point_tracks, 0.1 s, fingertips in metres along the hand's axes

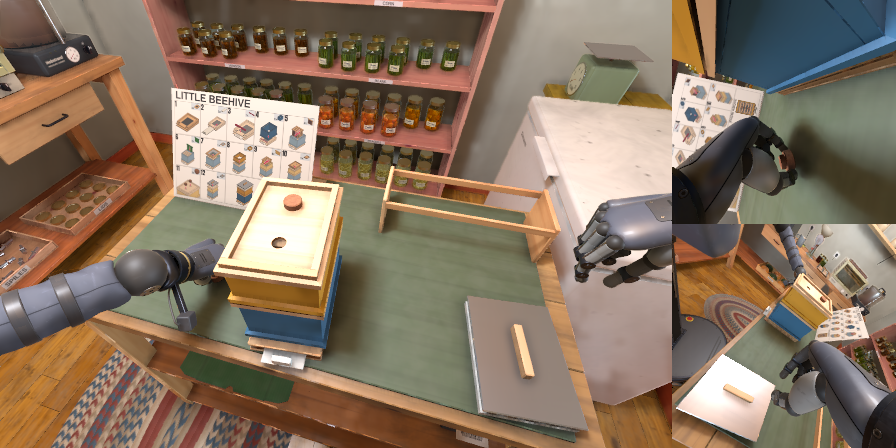R 353 71 413, 0 69 72, -98 -14 14, 9, tips 15 30 125, 15 65 125, 6 43 74, -10 40 66, -21 39 60. L -269 116 699, -27 39 88, -77 46 -44, 16, tips 15 -25 125, 15 -68 126, 7 -43 68, -10 -41 61, -21 -40 55. Base. Camera 1419, 0 -69 -72
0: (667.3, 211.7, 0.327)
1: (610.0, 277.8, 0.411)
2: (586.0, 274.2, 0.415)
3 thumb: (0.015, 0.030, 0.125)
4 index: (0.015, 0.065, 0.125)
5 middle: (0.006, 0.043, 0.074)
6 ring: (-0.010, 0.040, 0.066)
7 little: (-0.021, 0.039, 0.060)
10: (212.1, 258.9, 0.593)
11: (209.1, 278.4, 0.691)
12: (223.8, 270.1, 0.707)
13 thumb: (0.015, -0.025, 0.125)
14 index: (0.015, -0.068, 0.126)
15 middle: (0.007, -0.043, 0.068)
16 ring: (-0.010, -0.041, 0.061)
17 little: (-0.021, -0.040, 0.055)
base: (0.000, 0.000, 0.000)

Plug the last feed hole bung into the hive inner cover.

0: (667.3, 211.7, 0.327)
1: (609.8, 277.8, 0.411)
2: (586.1, 274.2, 0.415)
4 index: (0.015, 0.064, 0.125)
5 middle: (0.006, 0.043, 0.073)
10: (206.7, 250.8, 0.597)
11: (212.1, 276.2, 0.694)
12: (220.4, 271.5, 0.703)
13 thumb: (0.015, -0.030, 0.124)
14 index: (0.016, -0.062, 0.125)
15 middle: (0.007, -0.043, 0.069)
